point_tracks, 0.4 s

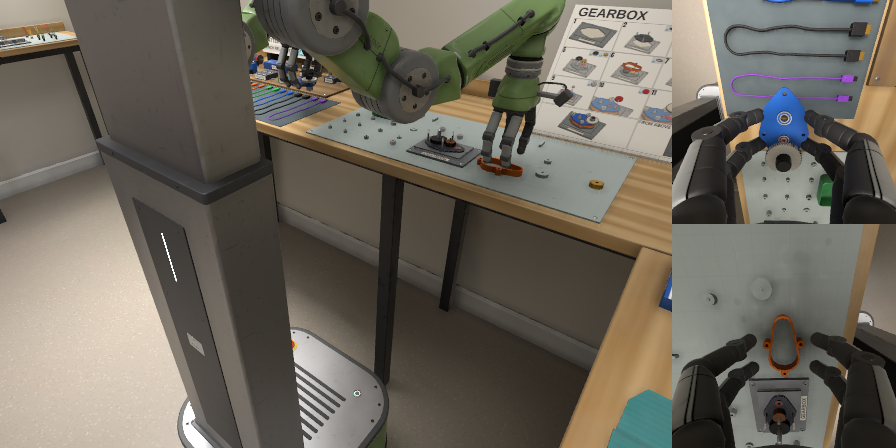R 335 -143 836, 2 83 55, -64 43 -63, 60, tips 18 -38 146, 18 38 146, -18 39 146, -18 -39 146. L -93 -384 1130, 2 83 55, 65 -43 63, 42, tips 18 29 146, 18 -29 146, -18 -28 146, -18 28 146. Base. Camera 1246, -2 -83 -55
0: (517.4, 90.1, 0.770)
1: (511.7, 144.8, 0.861)
2: (496.1, 157.8, 0.811)
3: (0.018, -0.038, 0.146)
4: (0.018, 0.038, 0.146)
5: (-0.018, 0.039, 0.146)
6: (-0.018, -0.039, 0.146)
10: (297.0, 31.0, 1.064)
11: (308.3, 77.1, 1.150)
12: (292.0, 82.2, 1.111)
13: (0.018, 0.029, 0.146)
14: (0.018, -0.029, 0.146)
15: (-0.018, -0.028, 0.146)
16: (-0.018, 0.028, 0.146)
base: (0.000, 0.000, 0.000)

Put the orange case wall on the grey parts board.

0: (517.3, 90.1, 0.770)
1: (517.6, 139.8, 0.882)
2: (489.0, 163.8, 0.790)
3: (0.018, -0.072, 0.148)
4: (0.018, 0.074, 0.146)
5: (-0.018, 0.074, 0.146)
6: (-0.018, -0.074, 0.146)
10: (297.0, 30.9, 1.064)
11: (306.4, 77.6, 1.145)
12: (294.0, 81.5, 1.115)
13: (0.018, 0.012, 0.141)
14: (0.020, -0.006, 0.138)
15: (-0.016, -0.006, 0.139)
16: (-0.016, 0.007, 0.139)
